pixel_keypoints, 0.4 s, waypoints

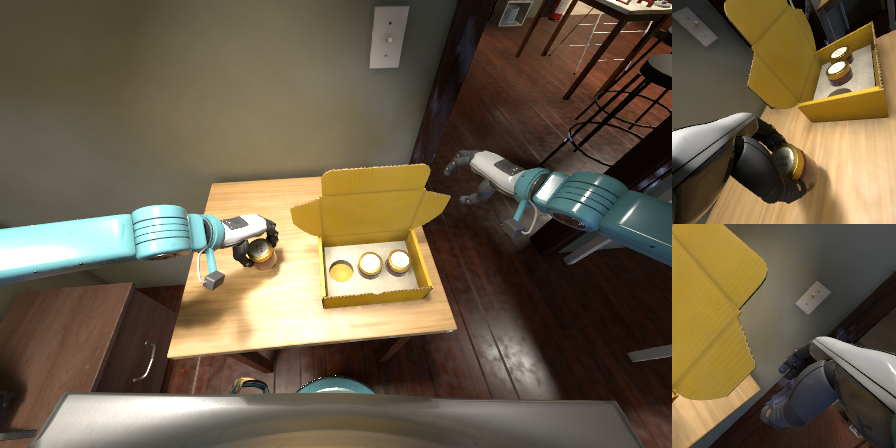R 271 -88 569, -19 18 96, -39 -92 9, 53, tips 15 13 125, 21 81 126, 4 81 125. L -166 61 566, 3 56 82, -60 67 -44, 47, tips 15 -15 124, 21 -77 126, 4 -78 125. Base. Camera 1370, 0 -58 -82

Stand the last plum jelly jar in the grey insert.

R664406499628464499613416500t500500500i500500500m500500500 L436493354440560384459532378t501485497i500511498m500505499
